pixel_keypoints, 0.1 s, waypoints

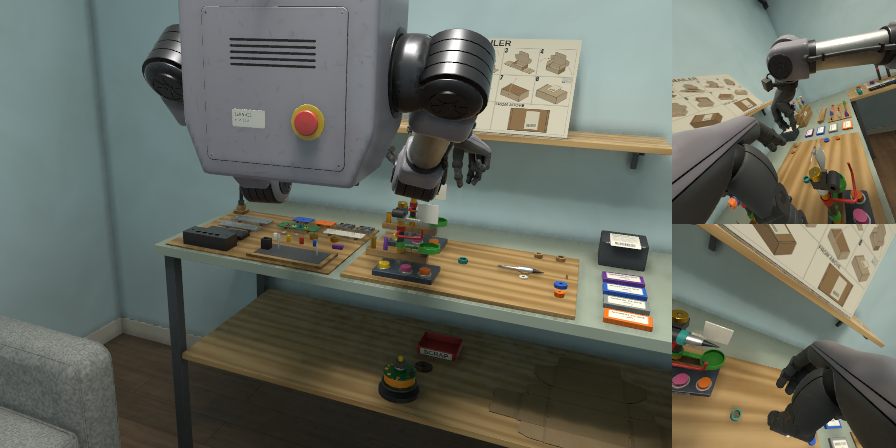R 340 -114 1513, 0 95 32, 76 -21 62, 30, tips 15 24 125, 22 69 125, 5 69 125, -11 40 66, -27 38 59. L 105 -135 1502, 41 90 12, -91 42 -5, 96, tips 15 12 123, 26 -104 125, 5 -106 125, -11 -40 66, -27 -37 59. Base. Camera 1377, 2 -95 -30

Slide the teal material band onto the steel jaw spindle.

R631366500623436501633432498t501501500i500500500m500500500r500500500l500501499 L520358500519435500559408500t500499500i501498499m500501500r500501499l500500499 B547513433
